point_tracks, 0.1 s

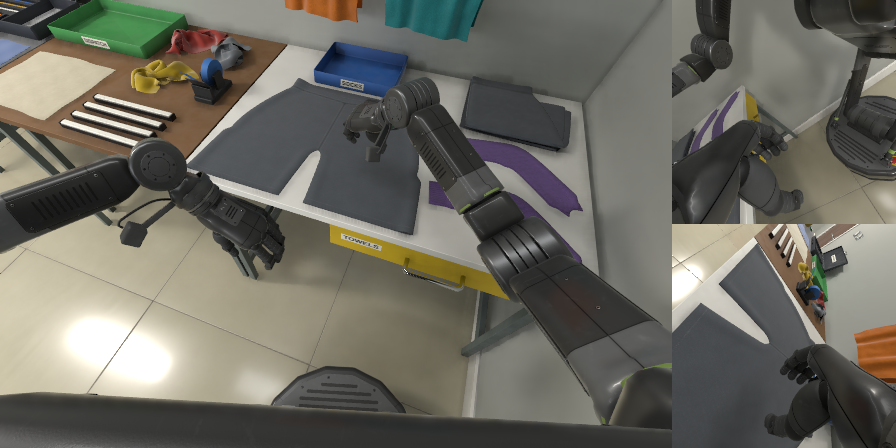R 75 -192 744, 21 25 94, -83 -47 31, 57, tips 15 11 124, 21 83 125, 4 83 125, -12 83 122, -28 86 109. L -156 61 578, 0 55 84, -95 -26 17, 57, tips 15 -11 124, 21 -83 125, 4 -83 125, -12 -84 122, -27 -86 109. Base. Head 3 56. Camera 1433, 0 -55 -83
0: (359.5, 112.8, 0.631)
1: (380.4, 148.8, 0.732)
2: (352.7, 136.1, 0.756)
3: (0.015, 0.011, 0.124)
4: (0.021, 0.083, 0.125)
5: (0.004, 0.083, 0.125)
6: (-0.012, 0.083, 0.122)
7: (-0.028, 0.086, 0.109)
10: (232.7, 219.6, 0.477)
11: (231.8, 250.2, 0.584)
12: (269.6, 261.7, 0.571)
13: (0.015, -0.011, 0.124)
14: (0.021, -0.083, 0.125)
15: (0.004, -0.083, 0.125)
16: (-0.012, -0.084, 0.122)
17: (-0.027, -0.086, 0.109)
base: (0.000, 0.000, 0.000)
head: (0.052, 0.976)

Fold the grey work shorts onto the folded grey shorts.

0: (359.8, 112.9, 0.630)
1: (380.9, 148.9, 0.731)
2: (352.9, 136.1, 0.755)
3: (0.015, 0.010, 0.124)
4: (0.021, 0.083, 0.126)
5: (0.004, 0.084, 0.125)
7: (-0.028, 0.086, 0.110)
10: (232.9, 220.1, 0.476)
11: (231.8, 250.6, 0.583)
12: (270.0, 262.3, 0.570)
13: (0.015, -0.010, 0.124)
14: (0.021, -0.083, 0.126)
15: (0.004, -0.084, 0.125)
16: (-0.012, -0.083, 0.122)
17: (-0.028, -0.087, 0.110)
base: (0.006, 0.003, 0.000)
